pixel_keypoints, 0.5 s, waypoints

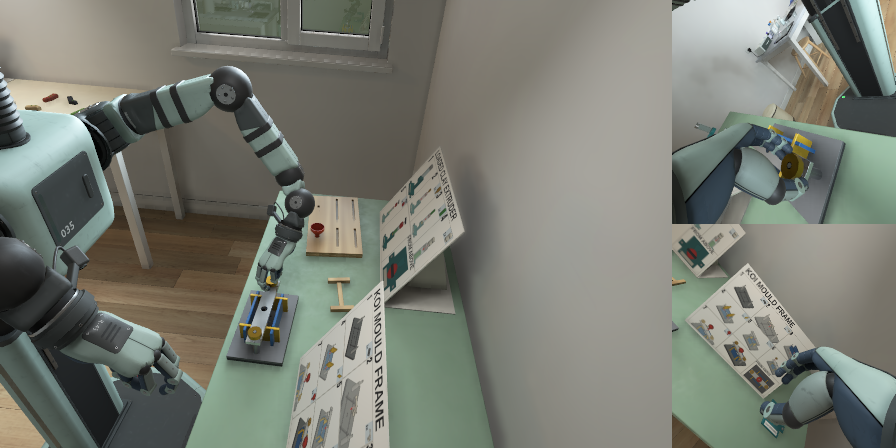R -231 190 498, -5 80 60, 99 10 -6, 34, tips 12 16 104, 20 63 105, 5 63 105, -8 34 55. L -156 135 986, -6 79 60, 52 -49 70, 34, tips 13 -16 104, 20 -62 105, 5 -63 106, -9 -33 55. Base. Camera 792, 6 -80 -60

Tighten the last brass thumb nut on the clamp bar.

R285632501289724501335733500t499500500i500500500m500500500r500500500 L433524501432572497439591503t500501500i500500500m500501500r500500500 B500500500
